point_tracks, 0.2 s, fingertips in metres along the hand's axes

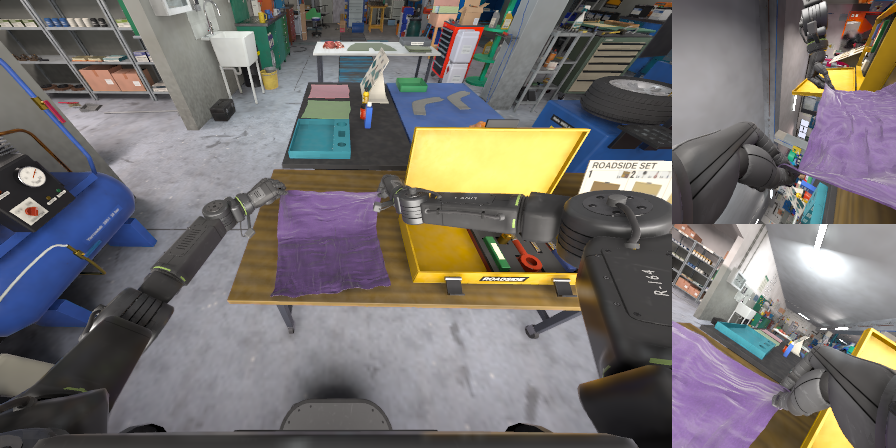R 139 -99 715, -20 22 96, 0 -98 22, 0, tips 12 34 105, 15 42 105, 2 39 106, -11 39 102, -23 40 91. L -166 -100 718, 41 -19 89, -69 58 44, 0, tips 10 -33 106, 15 -41 105, 2 -40 106, -10 -38 102, -23 -40 92. Base. Head 0 48. Camera 1422, 0 -67 -74
0: (396.0, 176.5, 0.600)
1: (378.7, 195.0, 0.713)
2: (378.5, 189.1, 0.717)
3 thumb: (0.012, 0.034, 0.105)
4 index: (0.015, 0.042, 0.105)
5 middle: (0.002, 0.039, 0.106)
6 ring: (-0.011, 0.039, 0.102)
7 little: (-0.023, 0.040, 0.091)
10: (255.8, 194.7, 0.611)
11: (281.3, 193.9, 0.722)
12: (284.9, 189.9, 0.713)
13 thumb: (0.010, -0.033, 0.106)
14 index: (0.015, -0.041, 0.105)
15 middle: (0.002, -0.040, 0.106)
16 ring: (-0.010, -0.038, 0.102)
17 little: (-0.023, -0.040, 0.092)
base: (0.000, 0.000, 0.000)
head: (-0.001, 0.830)

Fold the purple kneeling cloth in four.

0: (395.9, 176.8, 0.603)
1: (378.7, 194.9, 0.716)
2: (378.5, 189.0, 0.720)
3 thumb: (0.014, 0.054, 0.097)
4 index: (0.017, 0.030, 0.100)
5 middle: (0.004, 0.033, 0.103)
10: (256.6, 195.0, 0.615)
11: (281.6, 194.2, 0.726)
12: (285.2, 190.2, 0.718)
13 thumb: (0.015, -0.056, 0.096)
14 index: (0.017, -0.029, 0.100)
15 middle: (0.004, -0.033, 0.102)
16 ring: (-0.010, -0.039, 0.102)
17 little: (-0.023, -0.040, 0.091)
